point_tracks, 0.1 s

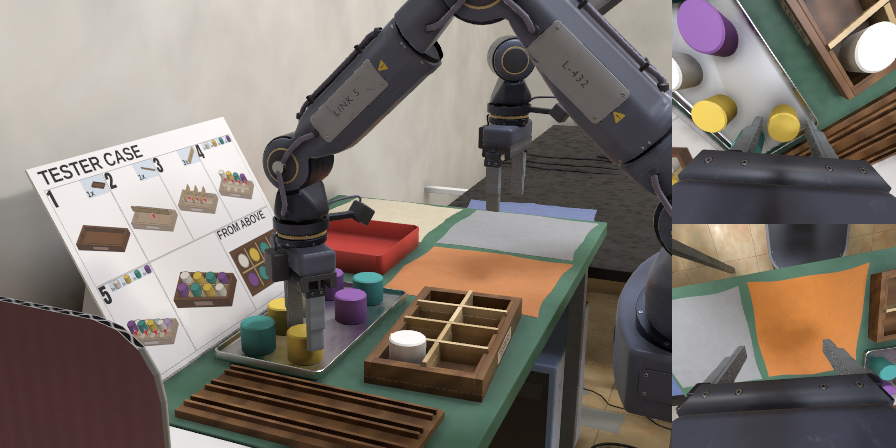R 281 -48 1352, 2 96 28, -50 25 -83, 110. L -40 136 1049, 2 96 28, 40 25 -88, 61. Base. Camera 472, -2 -96 -28
0: (507.5, 122.2, 1.318)
1: (517.0, 185.8, 1.406)
2: (491.1, 203.5, 1.299)
10: (300.7, 240.1, 1.016)
11: (315.9, 341.1, 1.014)
12: (292.9, 318.2, 1.085)
base: (0.000, 0.000, 0.000)

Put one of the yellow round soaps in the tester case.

0: (507.6, 122.2, 1.318)
1: (517.0, 185.8, 1.406)
2: (491.1, 203.5, 1.299)
10: (300.7, 240.2, 1.016)
11: (312.6, 337.9, 1.023)
12: (295.9, 321.2, 1.075)
